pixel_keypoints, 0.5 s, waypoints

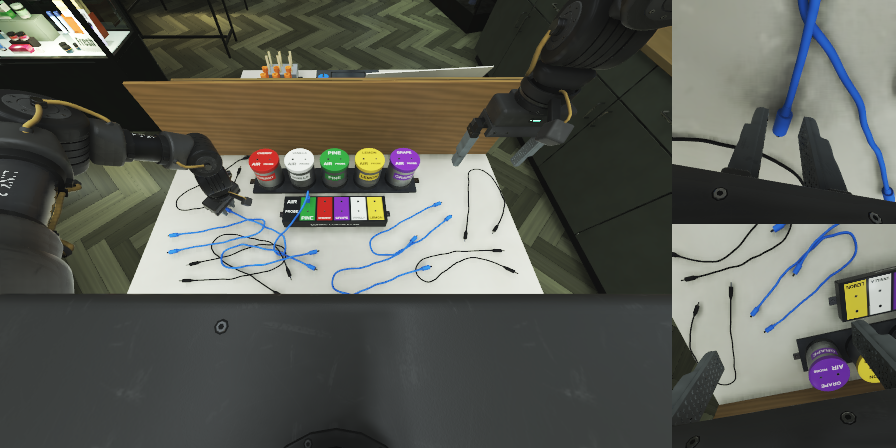R 301 -129 444, 0 46 89, -100 0 0, 110. L -382 -55 792, -25 32 91, -48 78 -40, 27. Base. Head 0 63. Camera 708, 0 -46 -89

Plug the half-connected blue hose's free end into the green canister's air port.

R697317503 L385455514388484512397470512 B500500500
